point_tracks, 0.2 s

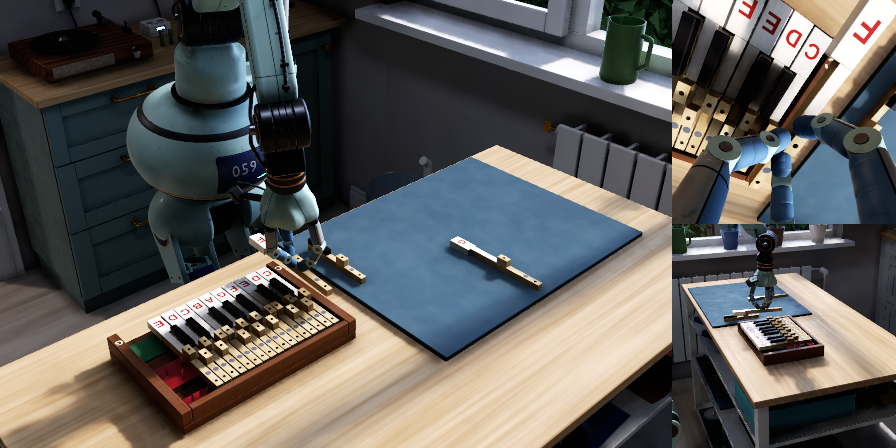R -70 60 1310, 3 81 59, 75 -41 52, 10, tips 0 -2 144, 17 7 146, -16 6 146. Base. Camera 837, -1 -85 -52
0: (287.2, 199.0, 1.240)
1: (285.1, 263.4, 1.303)
2: (299.1, 255.6, 1.318)
3: (0.000, -0.002, 0.144)
4: (0.017, 0.007, 0.146)
5: (-0.016, 0.006, 0.146)
base: (0.000, 0.000, 0.000)

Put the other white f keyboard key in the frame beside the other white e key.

0: (261.8, 212.4, 1.206)
1: (263.2, 276.6, 1.271)
2: (273.1, 271.0, 1.282)
3: (0.000, -0.001, 0.143)
4: (0.009, 0.005, 0.143)
5: (-0.006, 0.004, 0.142)
